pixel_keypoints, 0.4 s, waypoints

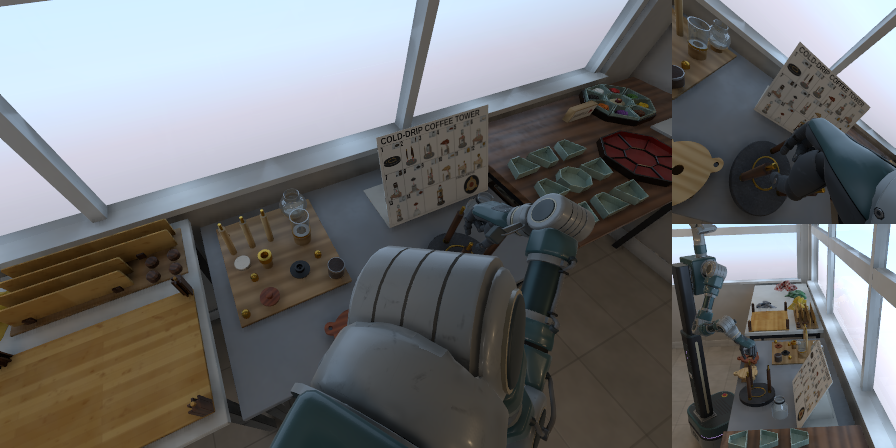R 335 34 717, 1 60 80, -31 -76 57, 17, tips 15 24 124, 15 69 126, 7 43 74, -10 40 66, -21 39 60. Base. Head -61 53. Camera 804, 0 -60 -80

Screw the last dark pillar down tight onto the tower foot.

R659468492643527490632506496t500500500i500501500r500500500l500500500 B500500500 E501500
